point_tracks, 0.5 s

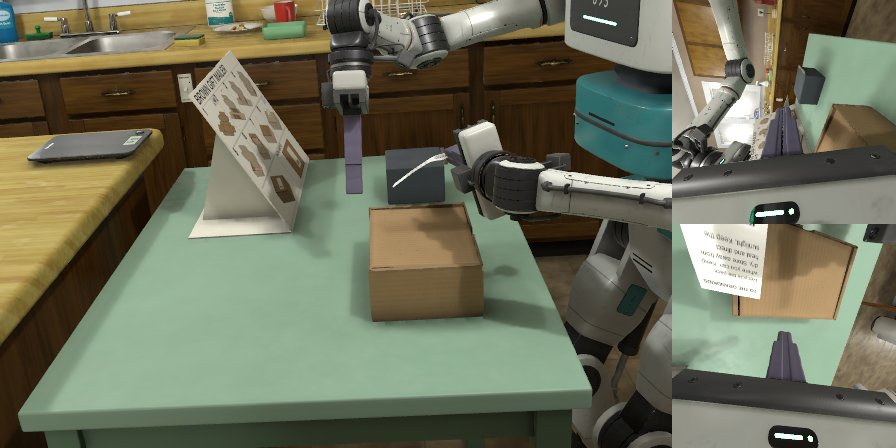R 28 -58 1216, 3 100 1, -8 1 -100, 0. L 186 -108 1240, -17 -24 96, 34 90 28, 0. Base. Camera 557, -8 -92 -38
0: (351.2, 106.8, 1.215)
1: (353.7, 185.5, 1.226)
2: (352.9, 185.0, 1.206)
10: (480.4, 166.5, 1.125)
11: (455.9, 159.4, 1.243)
12: (452.1, 147.6, 1.237)
base: (0.000, 0.000, 0.000)

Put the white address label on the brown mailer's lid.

0: (351.1, 106.8, 1.215)
1: (353.6, 185.5, 1.226)
2: (352.9, 185.0, 1.206)
10: (475.6, 199.5, 1.038)
11: (451.0, 189.0, 1.156)
12: (446.1, 176.8, 1.150)
